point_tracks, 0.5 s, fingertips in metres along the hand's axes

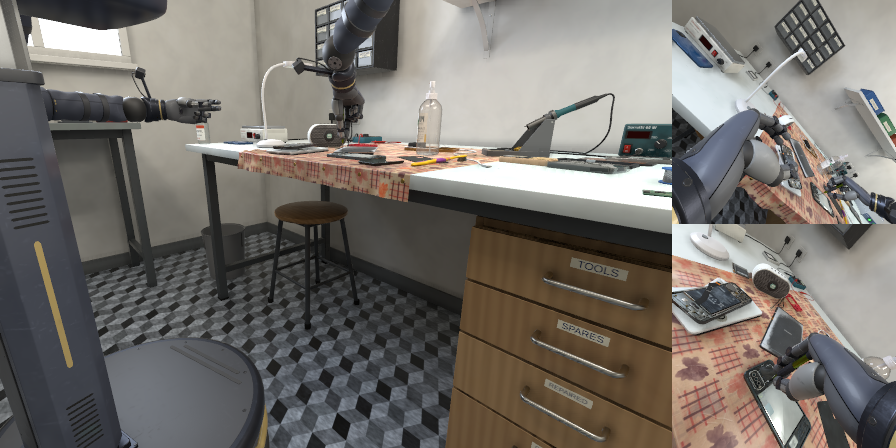R 19 -248 928, 2 90 43, 22 -43 88, 3, tips 16 37 124, 25 55 126, 7 55 126, -10 42 58, -22 41 53. L -382 -367 1049, 97 7 -23, -24 28 -93, 35, tips 15 -22 124, 24 -72 125, 6 -72 125, -10 -40 66, -22 -39 59. Base. Camera 856, 0 -96 -29
0: (341.2, 84.9, 0.876)
1: (340.9, 133.1, 0.918)
2: (342.6, 131.4, 0.939)
3 thumb: (0.016, 0.037, 0.124)
4 index: (0.025, 0.055, 0.126)
5 middle: (0.007, 0.055, 0.126)
6 ring: (-0.010, 0.042, 0.058)
7 little: (-0.022, 0.041, 0.053)
10: (177.6, 104.5, 1.077)
11: (205.8, 103.7, 1.023)
12: (216.2, 104.4, 1.074)
13 thumb: (0.015, -0.022, 0.124)
14 index: (0.024, -0.072, 0.125)
15 middle: (0.006, -0.072, 0.125)
16 ring: (-0.010, -0.040, 0.066)
17 little: (-0.022, -0.039, 0.059)
base: (0.000, 0.000, 0.000)

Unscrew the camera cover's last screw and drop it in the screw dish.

0: (341.2, 84.9, 0.876)
1: (341.0, 133.0, 0.920)
2: (342.5, 131.6, 0.937)
3 thumb: (0.016, 0.040, 0.123)
4 index: (0.023, 0.050, 0.124)
5 middle: (0.007, 0.054, 0.125)
6 ring: (-0.010, 0.041, 0.059)
7 little: (-0.021, 0.040, 0.054)
10: (177.6, 104.5, 1.077)
11: (205.9, 103.7, 1.023)
12: (216.2, 104.4, 1.074)
13 thumb: (0.016, -0.022, 0.124)
14 index: (0.024, -0.071, 0.125)
17 little: (-0.021, -0.039, 0.059)
